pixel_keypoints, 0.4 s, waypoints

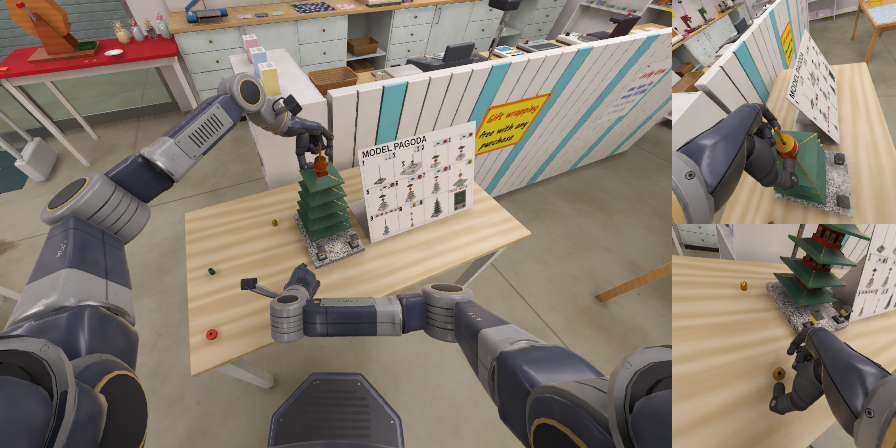R -122 180 685, -31 47 82, 38 -73 57, 31, tips 16 15 107, 16 78 108, 6 43 74, -10 40 66, -21 39 60. L -40 -159 632, 29 74 60, -61 63 -49, 31, tips 16 -15 107, 16 -79 108, 6 -43 73, -10 -40 63, -21 -39 58. Base. Camera 679, 0 -61 -79

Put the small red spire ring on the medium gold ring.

R464575500450608497461581503t500500500i500501500m500500500l500500500 L454324473464405472480388478t500500500i500500500m500499501r500500503l500500502 B500500500
